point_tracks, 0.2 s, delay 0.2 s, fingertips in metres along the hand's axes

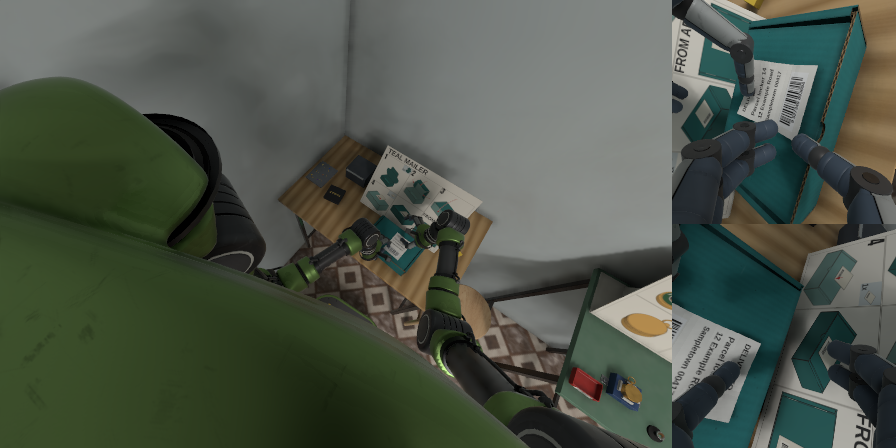R 293 23 935, -27 -20 94, 25 -96 -13, 76, tips 0 -47 145, 12 45 147, -12 46 147. L 195 94 913, 58 2 81, -40 88 27, 12, tips 0 15 145, 12 -14 147, -12 -14 146. Base. Camera 974, 0 -42 -91
0: (423.9, 235.8, 0.822)
1: (402.0, 239.5, 0.941)
2: (408.6, 217.5, 0.928)
3 thumb: (0.000, -0.047, 0.145)
4 index: (0.012, 0.045, 0.147)
5 middle: (-0.012, 0.046, 0.147)
10: (369.2, 248.2, 0.816)
11: (381.0, 249.4, 0.917)
12: (384.6, 242.7, 0.909)
13 thumb: (0.000, 0.015, 0.145)
14 index: (0.012, -0.014, 0.147)
15 middle: (-0.012, -0.014, 0.146)
base: (0.000, 0.000, 0.000)

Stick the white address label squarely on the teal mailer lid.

0: (423.0, 236.7, 0.827)
1: (401.2, 240.8, 0.947)
2: (408.4, 217.2, 0.933)
3 thumb: (0.000, -0.054, 0.146)
4 index: (0.012, 0.046, 0.147)
10: (354.6, 239.9, 0.852)
11: (373.0, 241.6, 0.938)
12: (375.1, 234.4, 0.929)
13 thumb: (0.000, 0.016, 0.146)
